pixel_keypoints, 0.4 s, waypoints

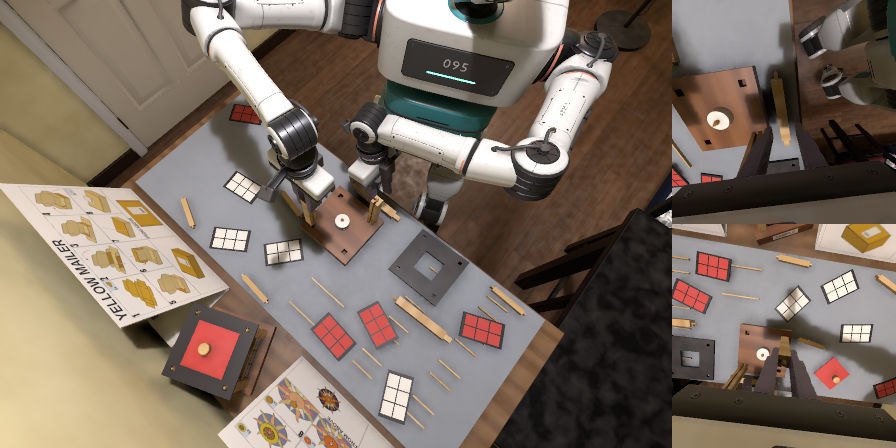R -63 -48 774, 1 34 94, -74 -63 24, 19. L 115 -72 901, 20 48 85, 67 -70 24, 41. Base. Camera 894, -1 -34 -94

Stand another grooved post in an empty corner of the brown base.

R466430510476474510467462507 L538419519550449517535473517 B500500500
